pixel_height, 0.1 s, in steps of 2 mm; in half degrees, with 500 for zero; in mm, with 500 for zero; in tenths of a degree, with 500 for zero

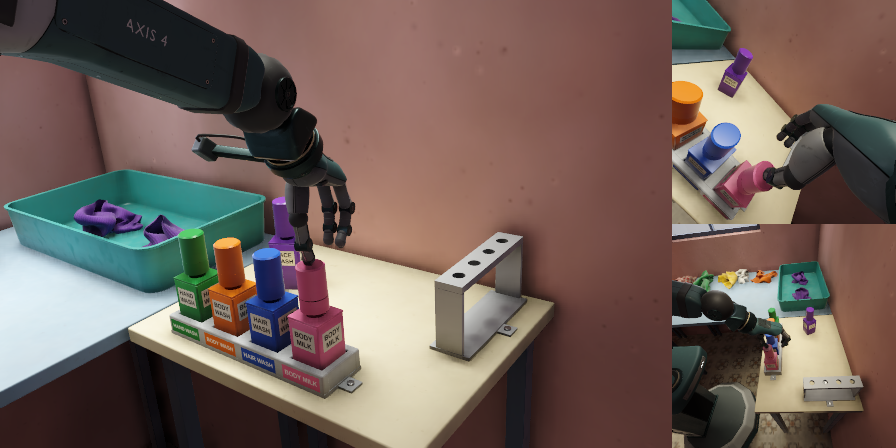R -39 298 716, 0 100 0, 51 0 86, 45, tips 15 17 124, 24 76 125, 7 76 125. Base. Camera 1269, -3 35 93, 100 7 0

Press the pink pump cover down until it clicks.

R322256478500500500499t500500500i500501500m500500500 B500500500
